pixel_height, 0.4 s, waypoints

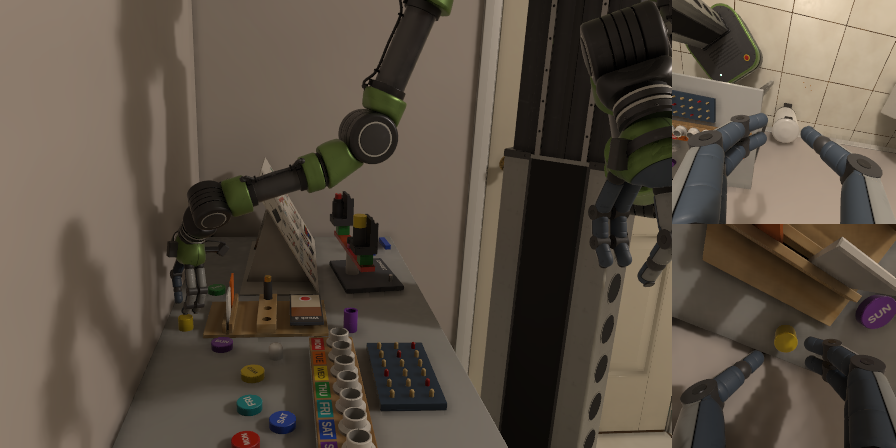R -307 517 1160, -11 99 -8, 60 0 -80, 44, tips 0 -31 145, 12 30 147, -12 30 146. L 323 212 605, 0 100 0, 18 0 -98, 36, tips 0 27 146, 12 -26 147, -12 -26 147. Base. Camera 578, 1 28 96, 100 -2 0

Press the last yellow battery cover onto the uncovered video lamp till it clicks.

R184315026500500500501t500500500i500501500m500500500 L630260366500500500499t500499500i500500500m500500500 B500500500
